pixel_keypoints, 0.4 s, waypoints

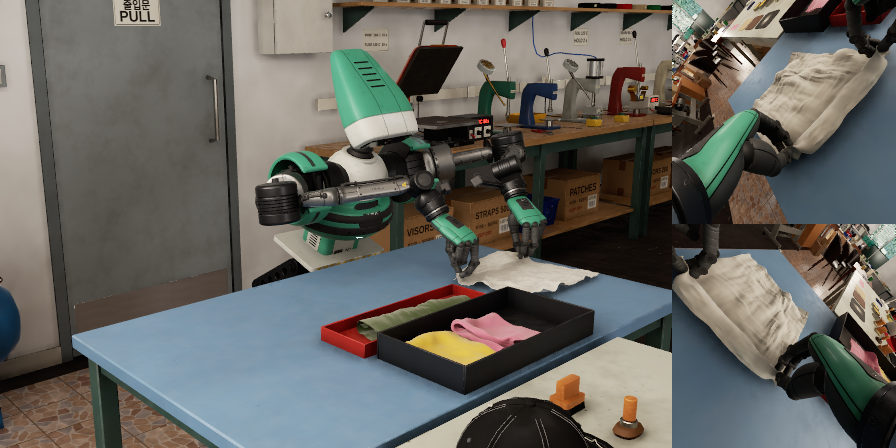R 287 109 1786, -1 97 26, 84 15 -53, 0, tips 16 43 122, 23 57 124, 6 56 124, -10 43 56, -22 42 51. L 460 70 1928, -1 97 24, -39 -23 89, 0, tips 16 -42 122, 23 -57 124, 6 -56 124, -10 -43 56, -22 -42 51. Base. Camera 555, -1 -97 -23

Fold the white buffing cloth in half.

R631502494621574498628577498t500508497i499496499m500496498r500500500l500500500 L692478494682544498687548498t500492497i499506498m499503499r501500500l501500501 B500500500
